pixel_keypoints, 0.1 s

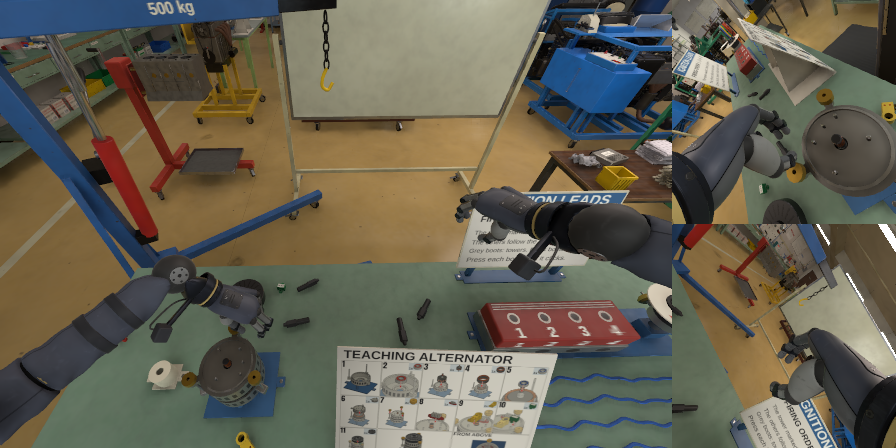R 285 5 552, 5 35 93, -54 -78 32, 39, tips 15 20 124, 24 74 126, 6 74 126, -10 40 66, -21 39 60. L -204 248 628, 0 69 72, -99 -7 7, 30, tips 18 -29 123, 23 -74 125, 6 -74 125, -10 -40 66, -21 -39 60. Base. Camera 1603, 0 -70 -72

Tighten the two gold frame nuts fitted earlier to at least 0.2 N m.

R665465499644517501627488498t500500500i500500500m500501500r500500500l500500500 L396623497397657498423661496t501513502i500500500m500500500r500500499l500500500 B500500500
